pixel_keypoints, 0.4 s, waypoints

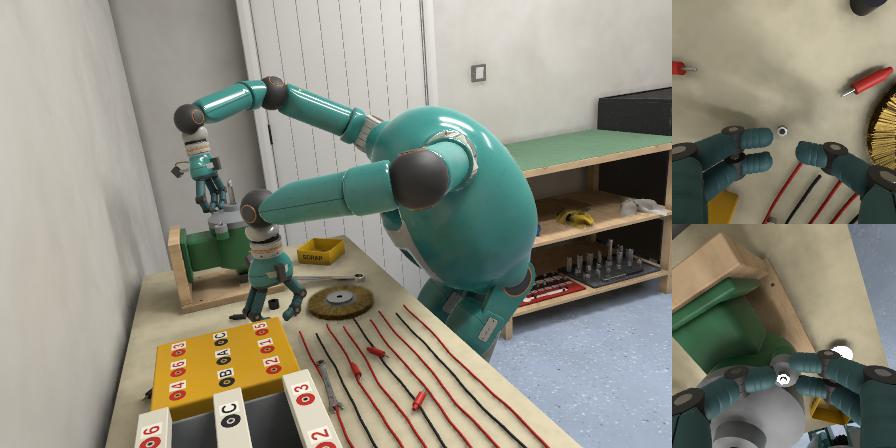R -306 -30 1235, 21 95 22, 15 -25 96, 12, tips 0 -15 128, 12 12 130, -12 17 131. L -109 194 956, 12 95 29, 76 -28 58, 18, tips 0 18 129, 12 -17 131, -12 -17 131. Base. Camera 1282, -12 -95 -29

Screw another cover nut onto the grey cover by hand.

R366410495383480496375480494t500499502i500502501m500497499 L434562500t500500500i500500500m500500500
